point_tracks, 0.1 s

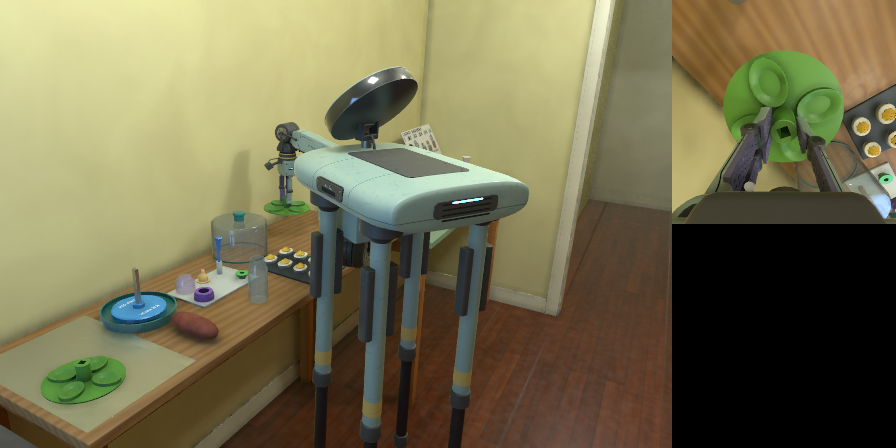R -182 -99 2093, -3 94 33, 39 31 -86, 30. Base. Camera 755, 3 -94 -33
0: (286.4, 165.3, 2.054)
1: (284.3, 194.8, 2.115)
2: (288.5, 198.4, 2.071)
base: (0.000, 0.000, 0.000)

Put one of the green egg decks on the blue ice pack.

0: (280.1, 157.6, 2.005)
1: (278.5, 188.4, 2.061)
2: (282.0, 191.2, 2.026)
